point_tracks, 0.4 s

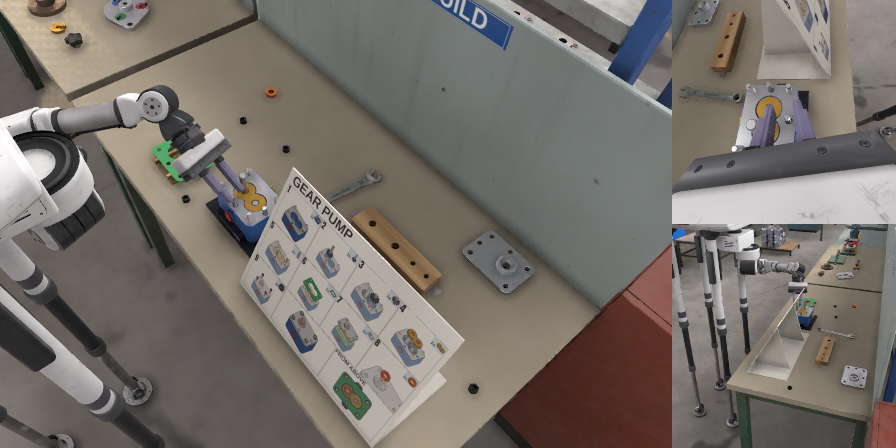R -215 -67 1105, 59 75 29, -59 65 -48, 24. Base. Camera 998, 3 -57 -82
0: (192.7, 144.9, 1.070)
1: (238.6, 184.2, 1.116)
2: (224.0, 197.5, 1.095)
base: (0.000, 0.000, 0.000)

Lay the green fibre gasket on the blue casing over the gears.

0: (189.1, 132.3, 1.041)
1: (236.4, 173.2, 1.086)
2: (221.4, 186.6, 1.065)
